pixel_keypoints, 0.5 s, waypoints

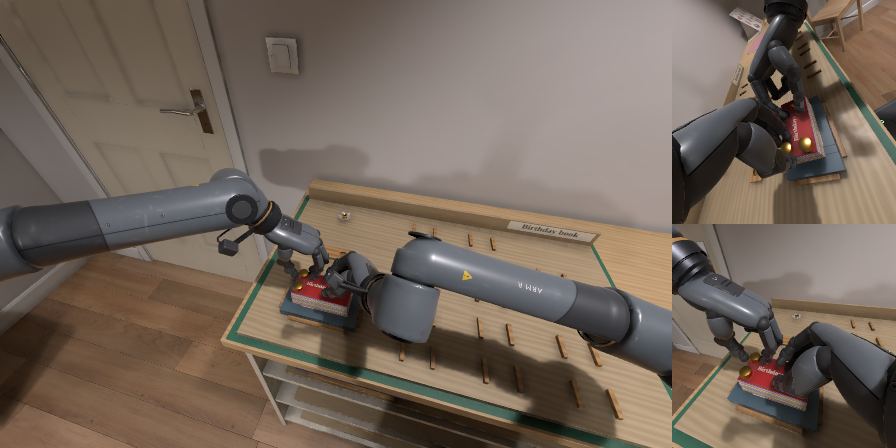R -12 120 557, -59 47 65, 26 -66 71, 14, tips 17 32 124, 25 62 124, 6 63 125, -13 40 66. L -67 99 588, -1 74 68, -100 1 -3, 22, tips 17 -27 124, 25 -66 125, 6 -64 124, -13 -42 58. Base. Camera 561, 0 -73 -68

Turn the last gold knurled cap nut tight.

R533555505491599508494582501t500501499i500499500m500502501r500500500 L462508500464573493472566507t500496499i500509500m500508501r500501509 B500500500
